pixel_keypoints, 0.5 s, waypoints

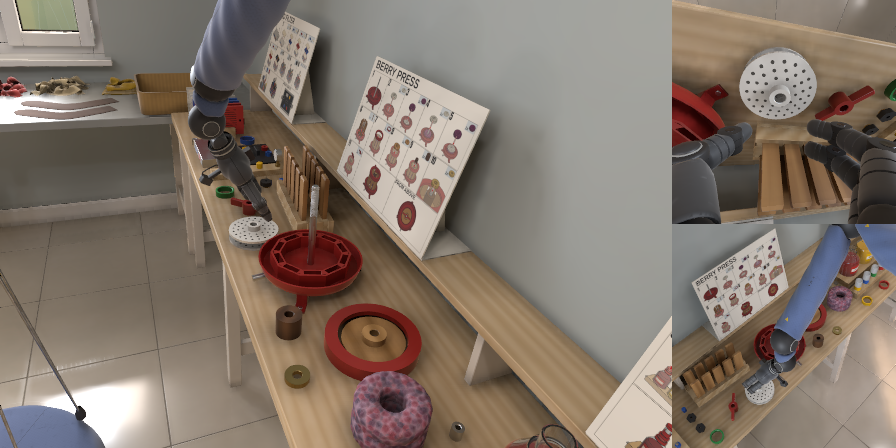R -195 -56 1198, 29 60 74, -46 -59 66, 68, tips 0 -54 177, 15 37 166, -15 37 166. Base. Camera 1452, 8 -86 -50

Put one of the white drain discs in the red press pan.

R400430509426487516418465503t500521485i500495494m500495494 B500500500
